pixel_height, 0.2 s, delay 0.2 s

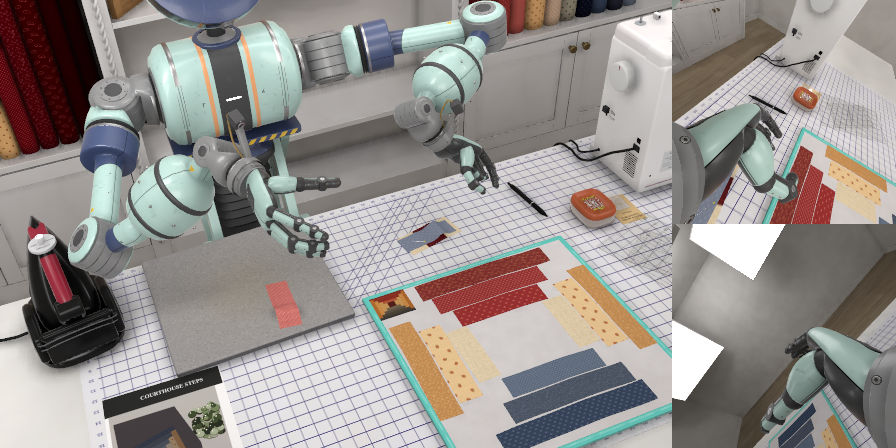R -62 712 897, 98 11 -15, -16 11 -98, 96, tips 15 -12 123, 21 106 124, 4 106 125, -13 107 122. L 245 956 1246, 43 64 -63, -50 -42 -76, 40, tips 15 -9 116, 15 -84 117, 7 -43 74, -10 -41 66. Camera 1106, -4 64 77, 100 7 0

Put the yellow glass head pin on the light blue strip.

done
